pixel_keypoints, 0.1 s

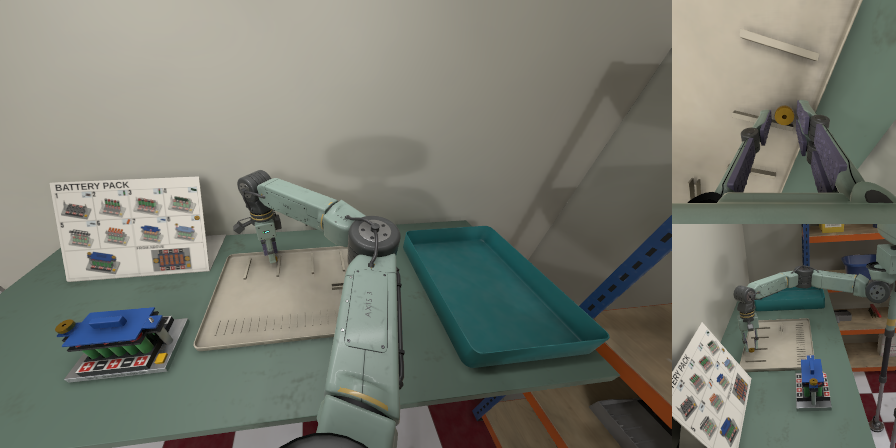R -213 98 754, 0 81 58, -36 -54 76, 32. Base. Camera 560, 0 -81 -58

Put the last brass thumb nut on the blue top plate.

R428501505436553505434537505
